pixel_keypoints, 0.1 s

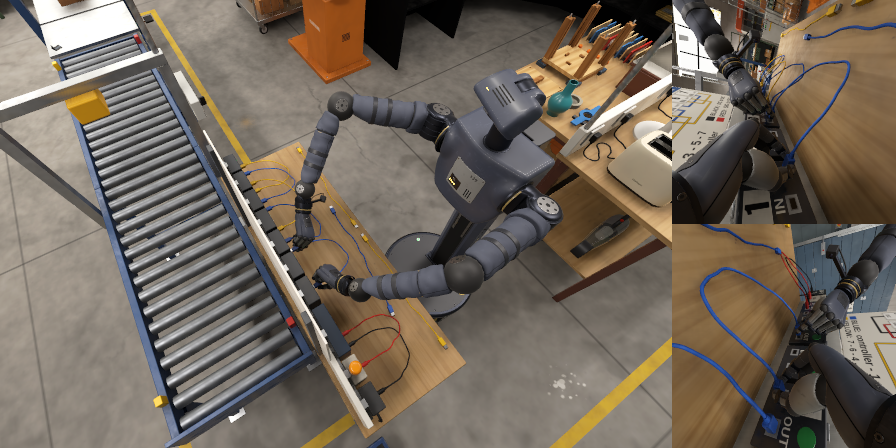R -147 85 1258, -52 70 48, 54 71 -44, 2, tips 16 35 125, 15 60 126, 7 45 64, -10 43 57, -21 41 52. L -59 212 1184, -55 52 65, 37 85 -37, 1, tips 16 -36 124, 16 -61 126, 6 -45 64, -10 -43 56, -22 -42 52. Base. Camera 1227, -2 -49 -87

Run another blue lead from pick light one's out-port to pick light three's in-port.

R474500499458532498459535502t503533484i507465482m500500499r500500500l500500500 L501566504481591501480587497t504463480i508537479m500500499r500500500l500500499 B500500500
